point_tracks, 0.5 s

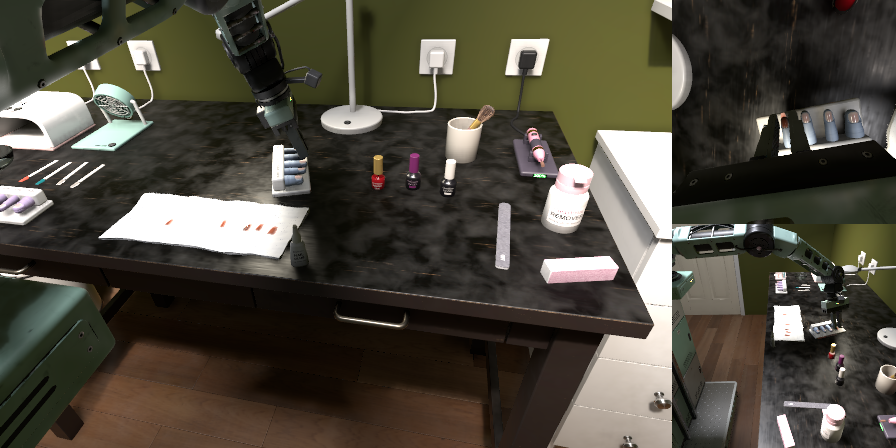R -70 -155 859, 36 69 63, 11 64 -76, 14. Camera 428, -6 -80 -59
0: (274.9, 96.8, 0.783)
1: (300.9, 143.7, 0.872)
2: (301.7, 152.1, 0.846)

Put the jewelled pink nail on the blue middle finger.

0: (256.8, 89.0, 0.716)
1: (285.1, 138.9, 0.810)
2: (289.0, 147.2, 0.785)
